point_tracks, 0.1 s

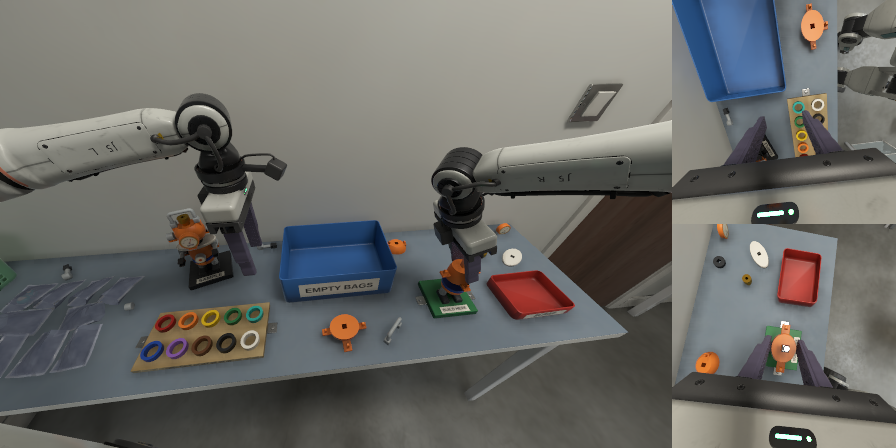R 288 97 503, 40 67 63, 12 64 -76, 47. L -173 63 464, 0 76 65, 11 64 -76, 67. Base. Head 13 40. Camera 524, 0 -77 -64
0: (461.0, 231.6, 0.428)
1: (455.4, 254.9, 0.529)
2: (472.1, 278.3, 0.478)
10: (234.6, 206.6, 0.386)
11: (247.4, 270.5, 0.431)
12: (254.7, 238.9, 0.497)
base: (0.000, 0.000, 0.000)
head: (0.230, 0.699)

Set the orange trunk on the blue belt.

0: (458.0, 237.7, 0.438)
1: (454.5, 261.5, 0.534)
2: (467.3, 280.3, 0.493)
10: (234.7, 206.4, 0.386)
11: (247.4, 270.4, 0.430)
12: (254.8, 238.8, 0.497)
